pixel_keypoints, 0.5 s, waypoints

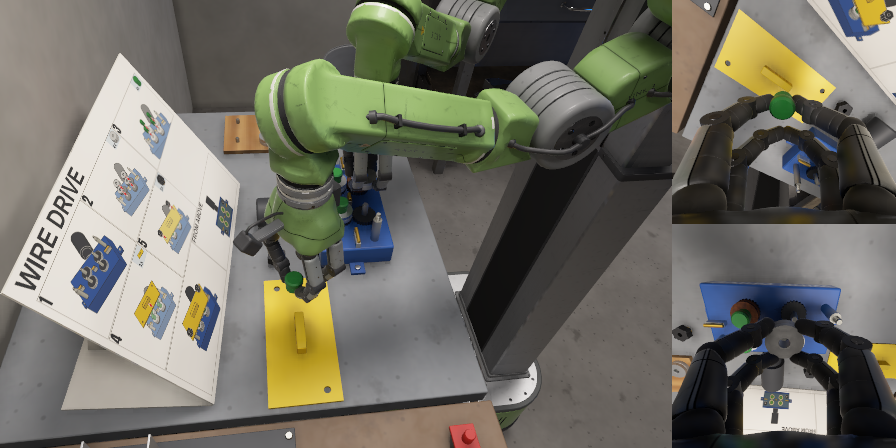R 43 -77 768, -6 66 74, 19 74 -65, 18, tips 20 -16 145, 18 19 145, -18 13 144, -18 -13 144. L -42 66 627, -6 68 73, -66 -57 48, 12, tips 18 12 145, 18 -16 146, -18 -5 143, -18 5 143. Base. Camera 635, 6 -67 -74

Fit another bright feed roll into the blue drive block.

R540357507529441499532456512t498530482i502456470m502463475r502537475 L468478499463566495472580505t500471483i500544470m500535474r500465474 B499500500
